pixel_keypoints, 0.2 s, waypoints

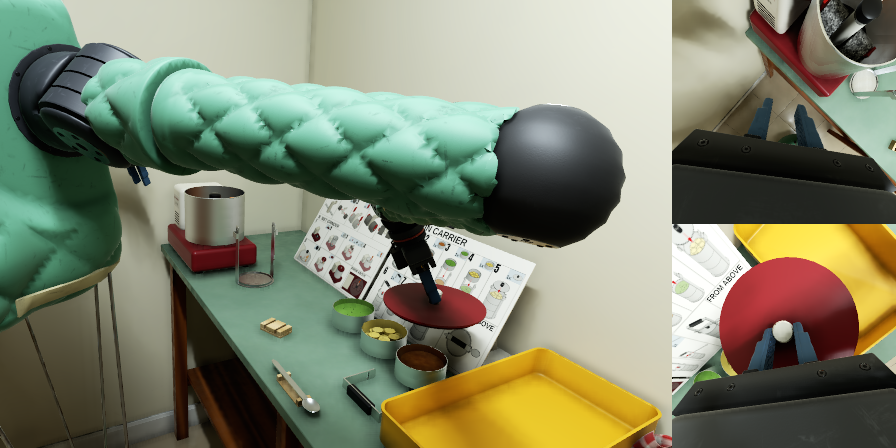R 191 136 946, 39 88 25, 2 27 -96, 27. L -595 -134 1463, 13 79 60, 88 19 -43, 32. Base. Camera 1442, 7 -96 -27

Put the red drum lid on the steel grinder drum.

R555506538574578529577583558 L291381500 B500500500
